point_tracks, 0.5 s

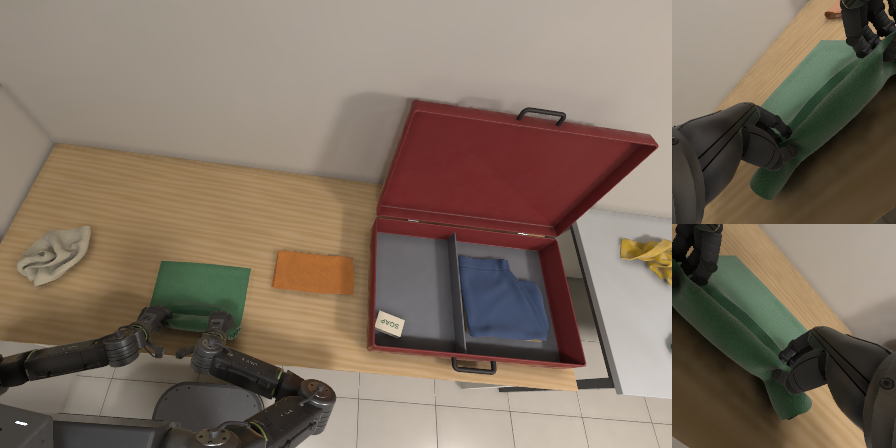R -359 313 1082, -12 41 91, -1 -91 41, 3, tips 16 35 103, 19 50 105, 3 50 105, -11 44 101, -23 47 92. L -520 296 1069, -11 41 90, -18 89 -43, 4, tips 16 -33 103, 22 -50 105, 3 -49 105, -11 -44 103, -23 -45 92. Base. Camera 1965, 12 -44 -89
0: (210.4, 318.3, 0.973)
1: (217.8, 328.5, 1.077)
2: (218.8, 320.8, 1.086)
3: (0.016, 0.035, 0.103)
4: (0.019, 0.050, 0.105)
5: (0.003, 0.050, 0.105)
6: (-0.011, 0.044, 0.101)
7: (-0.023, 0.047, 0.092)
10: (149.7, 313.2, 0.961)
11: (162.7, 324.3, 1.064)
12: (165.7, 316.3, 1.074)
13: (0.016, -0.033, 0.103)
14: (0.022, -0.050, 0.105)
15: (0.003, -0.049, 0.105)
16: (-0.011, -0.044, 0.103)
17: (-0.023, -0.045, 0.092)
base: (0.000, 0.000, 0.000)

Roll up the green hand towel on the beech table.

0: (214.8, 295.7, 1.006)
1: (220.1, 317.3, 1.091)
2: (221.2, 311.4, 1.104)
3: (0.016, 0.059, 0.089)
4: (0.017, 0.033, 0.098)
5: (0.004, 0.041, 0.101)
6: (-0.010, 0.043, 0.100)
7: (-0.023, 0.046, 0.092)
10: (158.6, 290.6, 0.995)
11: (165.9, 312.8, 1.078)
12: (168.8, 307.0, 1.092)
13: (0.017, -0.061, 0.088)
14: (0.016, -0.030, 0.097)
15: (0.004, -0.039, 0.101)
16: (-0.011, -0.042, 0.102)
17: (-0.023, -0.044, 0.092)
